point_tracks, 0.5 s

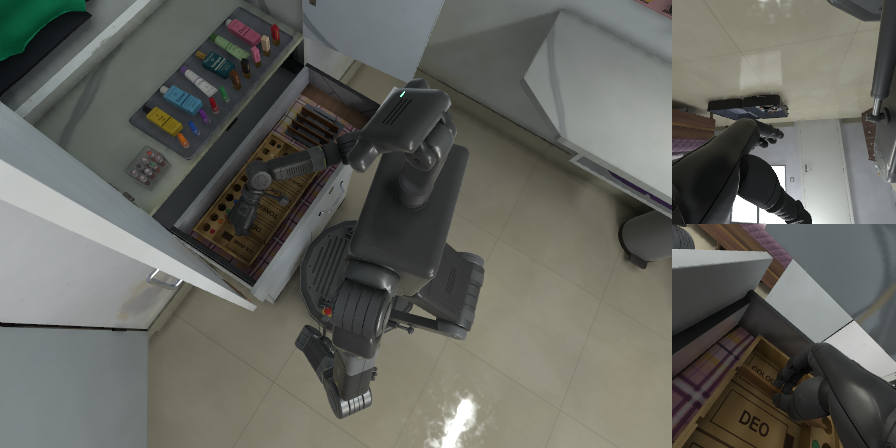R -296 17 1230, -14 39 91, -49 77 -40, 1, tips 15 38 125, 23 54 125, 6 53 124, -10 43 56, -22 41 51. L 118 451 1202, 96 3 -29, -16 -78 -61, 96, tips 15 12 123, 21 -106 124, 4 -106 125, -13 -107 122, -28 -104 102. Base. Camera 1815, 7 -29 -95
0: (243.9, 213.5, 1.120)
1: (248.8, 225.8, 1.234)
2: (245.2, 230.6, 1.225)
3: (0.015, 0.038, 0.125)
4: (0.023, 0.054, 0.125)
5: (0.006, 0.053, 0.124)
6: (-0.010, 0.043, 0.056)
7: (-0.022, 0.041, 0.051)
10: (335.8, 355.2, 1.237)
11: (368.9, 350.2, 1.167)
12: (372.5, 369.6, 1.237)
13: (0.015, 0.012, 0.123)
14: (0.021, -0.106, 0.124)
15: (0.004, -0.106, 0.125)
16: (-0.013, -0.107, 0.122)
17: (-0.028, -0.104, 0.102)
base: (0.000, 0.000, 0.000)

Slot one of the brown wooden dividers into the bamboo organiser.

0: (242.4, 217.5, 1.120)
1: (248.4, 227.5, 1.236)
2: (244.9, 232.3, 1.229)
3: (0.015, 0.049, 0.121)
4: (0.022, 0.049, 0.123)
5: (0.006, 0.048, 0.121)
7: (-0.021, 0.041, 0.052)
10: (335.8, 355.3, 1.237)
11: (368.8, 350.3, 1.167)
12: (372.5, 369.7, 1.237)
